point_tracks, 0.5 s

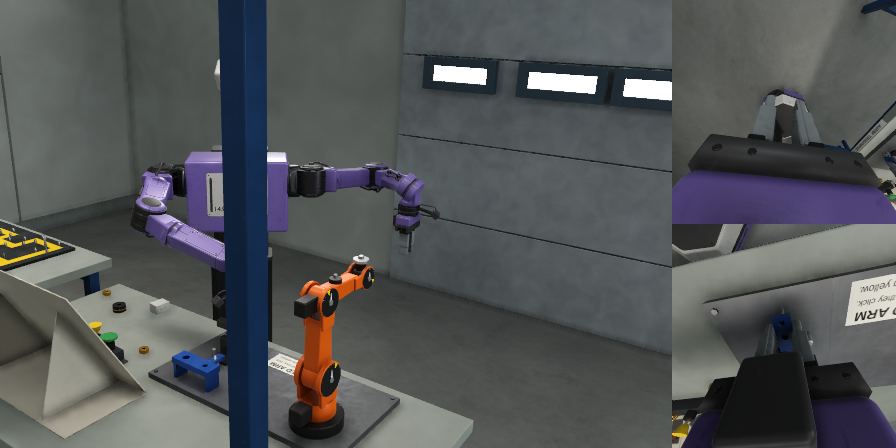R -263 319 1814, -3 95 30, 82 19 -53, 24. L 229 84 2078, -3 95 30, -49 25 -84, 26. Base. Camera 925, 3 -95 -31
0: (242.4, 295.7, 1.778)
1: (237.5, 332.0, 1.826)
2: (248.9, 336.4, 1.802)
10: (407.4, 213.5, 2.042)
11: (402.1, 250.5, 2.059)
12: (407.6, 246.6, 2.097)
base: (0.000, 0.000, 0.000)

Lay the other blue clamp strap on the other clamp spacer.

0: (242.7, 300.3, 1.782)
1: (240.7, 337.6, 1.824)
2: (246.1, 339.7, 1.813)
